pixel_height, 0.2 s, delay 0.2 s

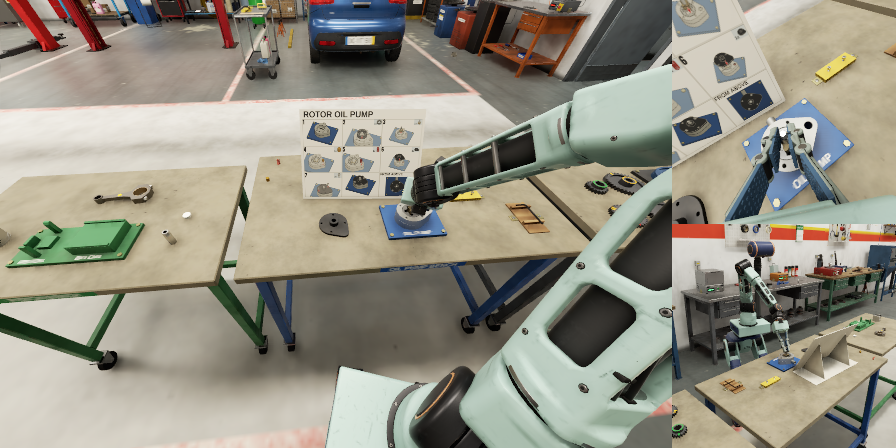R 246 504 548, 21 74 64, 95 0 -32, 13. Base. Head 12 48. Camera 600, 0 74 67, 100 0 0

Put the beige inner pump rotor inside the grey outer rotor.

R414202090500500500494 E499500
